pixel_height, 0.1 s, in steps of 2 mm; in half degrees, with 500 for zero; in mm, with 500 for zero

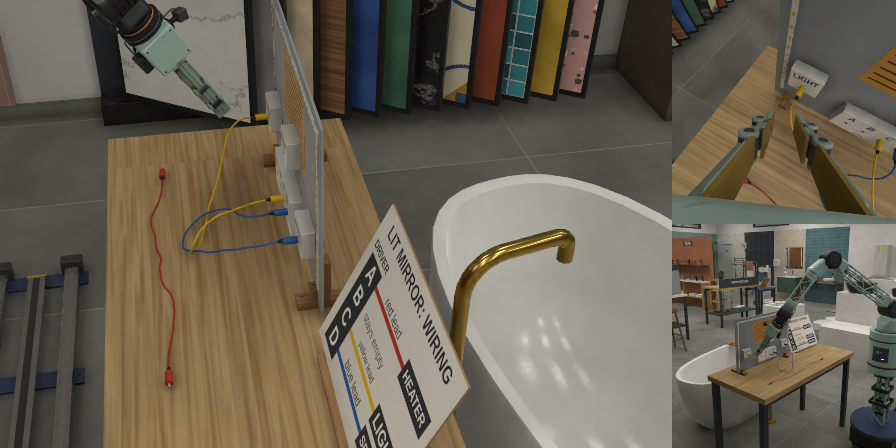R -257 968 1707, 48 84 27, 53 -3 -85, 36. Camera 1951, 0 61 80, 100 -1 0

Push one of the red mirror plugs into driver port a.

R203105488498481506500
